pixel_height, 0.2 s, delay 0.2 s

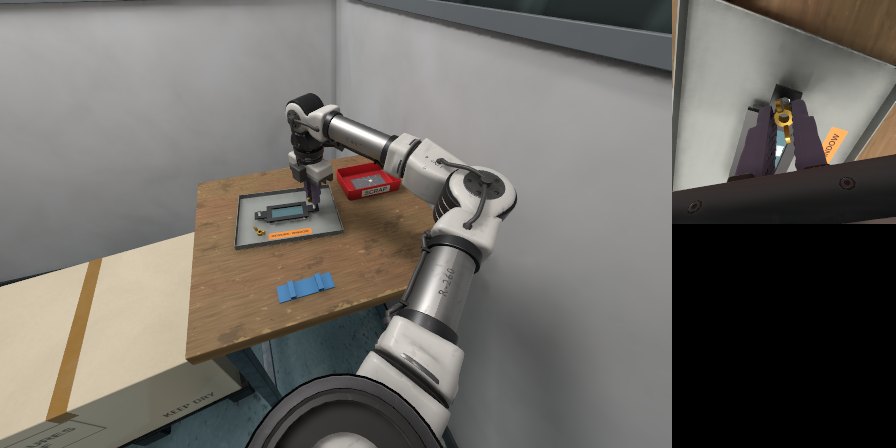R -61 435 535, 0 100 1, 69 0 -72, 15. Base. Head 4 45. Camera 487, 0 71 71, 100 0 0

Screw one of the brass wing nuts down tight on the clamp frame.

R313199043500500500486 B500500500
